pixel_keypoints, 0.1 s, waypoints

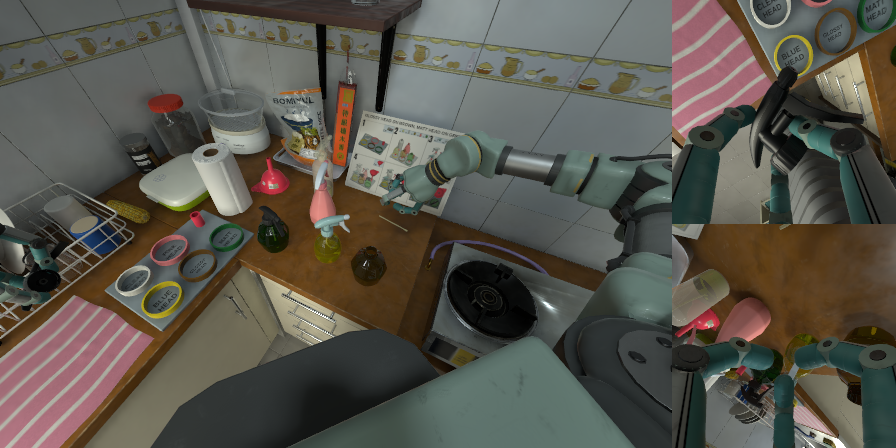R 149 -61 710, -52 36 78, -7 89 -46, 22, tips 0 -19 132, 16 9 132, -16 10 133. L -492 85 420, 10 53 84, 41 -79 45, 42, tips 0 14 149, 30 -21 154, -29 -23 153. Base. Head -20 49. Camera 673, 0 -66 -75

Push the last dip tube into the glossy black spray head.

R582435542555461546553481536t500500500i500500499m500500500 L119524499216557492190595508t500487494i496506499m508511499 B500500501
